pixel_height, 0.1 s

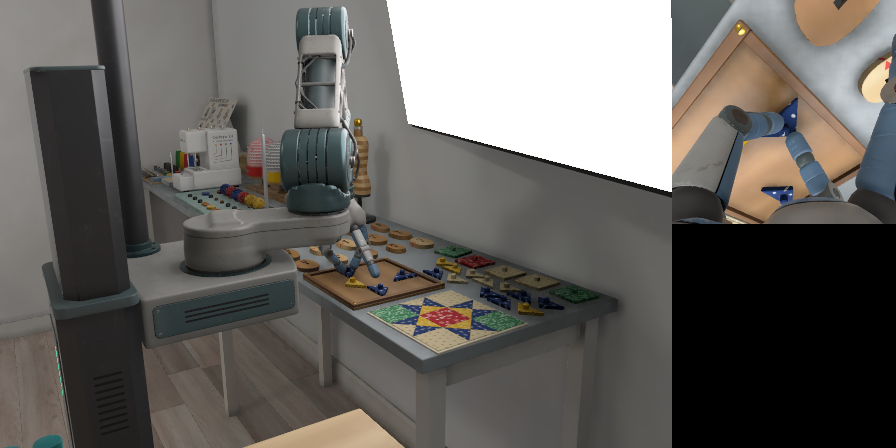R 13 433 1338, 6 100 3, 87 -7 49, 11, tips 0 -14 158, 121 0 140, 0 16 158, -122 0 140. Base. Camera 465, -1 24 97, 100 3 0

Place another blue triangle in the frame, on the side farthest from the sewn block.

R346263032500500500506t500496500m500502500r500500500 B500500500
